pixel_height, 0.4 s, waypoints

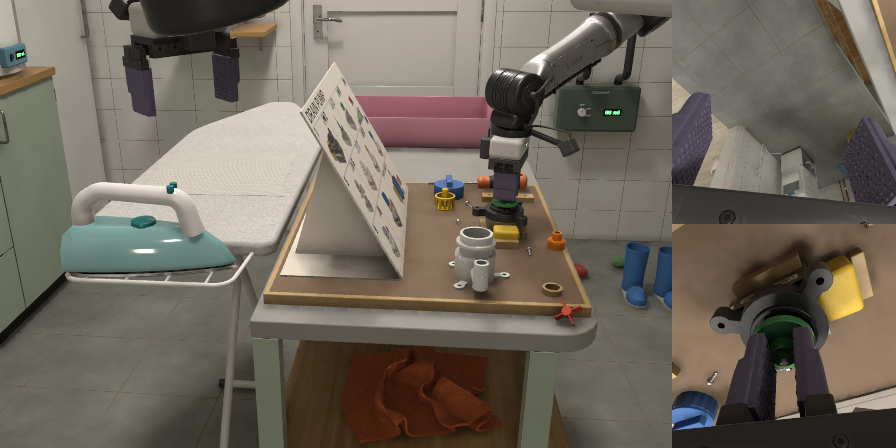R 291 426 1193, -1 100 0, -38 0 -93, 17. L -173 172 816, 0 100 0, 77 0 64, 94. Base. Camera 523, -1 38 93, 100 1 0

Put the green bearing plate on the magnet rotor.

R505192093500500500484 L185095351 B500500500
